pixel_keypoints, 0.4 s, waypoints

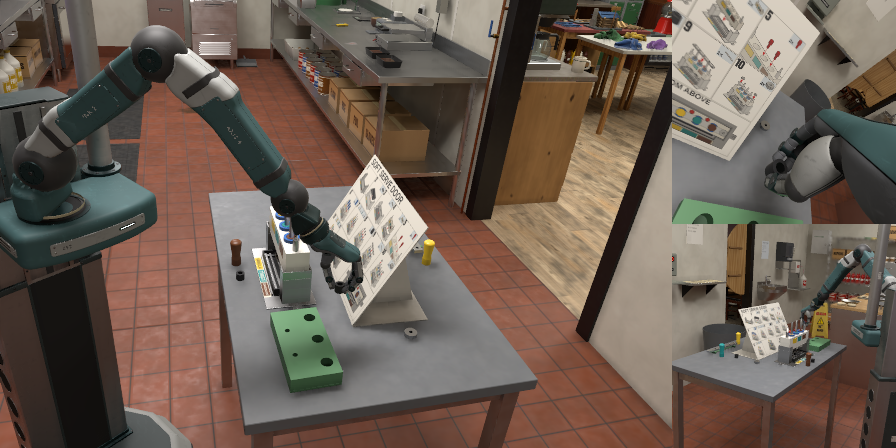R 9 132 1235, -6 87 48, 100 9 -3, 14, tips 15 31 124, 21 61 125, 4 59 125. Base. Camera 1714, 7 -87 -49

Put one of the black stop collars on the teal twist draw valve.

R481435554473505550482504553t501510497i500493498m500497499 B500500500
